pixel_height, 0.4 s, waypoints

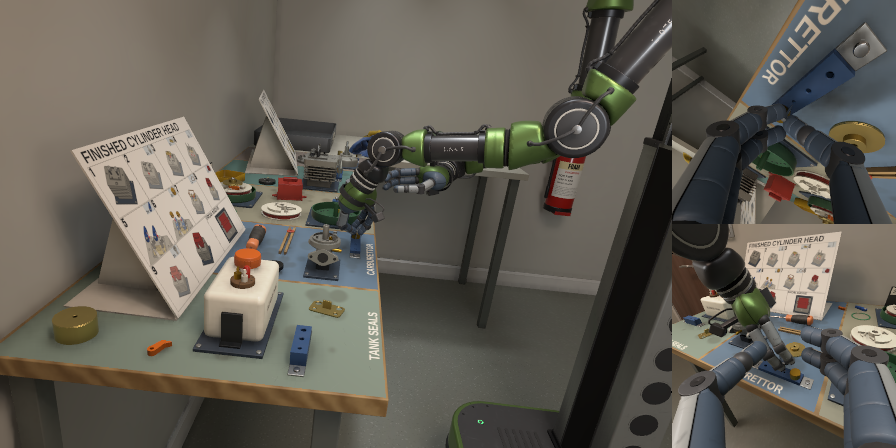R 167 281 1085, -90 15 -41, -42 -3 91, 33, tips 0 -26 145, 12 25 147, -12 24 147. L 83 383 1041, 8 85 53, -84 34 -43, 0, tips 0 8 146, 12 -7 147, -12 -4 146. Base. Camera 426, 3 34 94, 100 -9 0

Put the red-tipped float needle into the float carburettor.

R393184145500500500501t500500500i500500500m500500500 L355220061500500500500t500497499i500504498m500500500 B500500500
